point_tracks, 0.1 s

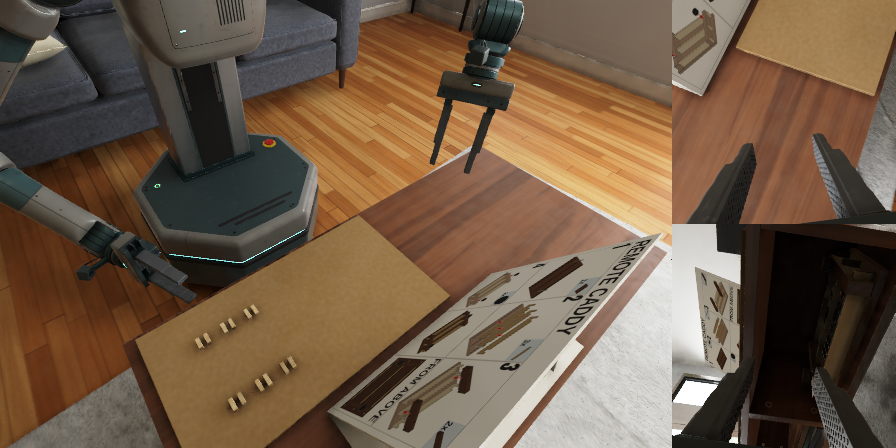R -321 134 753, 87 38 -32, -3 68 73, 60. L 237 -126 734, -19 90 40, -93 -29 23, 59. Camera 1014, 3 -68 -73
0: (143.0, 263.0, 0.791)
1: (177.3, 275.4, 0.724)
2: (188.0, 296.5, 0.782)
10: (469.6, 101.3, 0.687)
11: (431.0, 156.8, 0.743)
12: (469.4, 166.5, 0.725)

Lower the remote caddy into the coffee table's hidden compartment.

done
